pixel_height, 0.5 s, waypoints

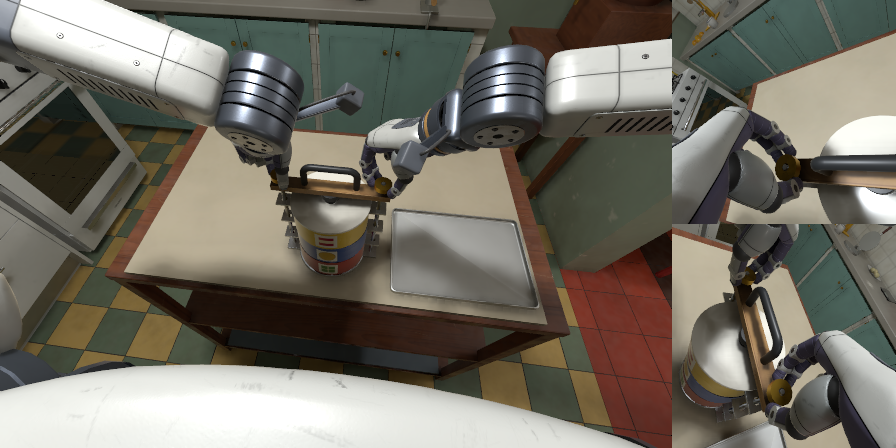R 77 360 323, 0 100 0, -65 0 76, 23, tips 15 26 124, 23 64 125, 7 64 125, -9 41 59, -21 41 53. L -97 360 345, 0 100 -1, 37 -1 -93, 22, tips 16 -27 125, 24 -64 126, 6 -64 126, -10 -41 58, -21 -41 52. Base. Head 7 56. Camera 603, 0 83 56, 100 0 0

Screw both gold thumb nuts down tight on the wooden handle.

R382183243500599500485t501509498i500496499m499494498r499501499l500501499 L278174244500613499485t499489497i500504499m500506498r499497498l500500500 E501500
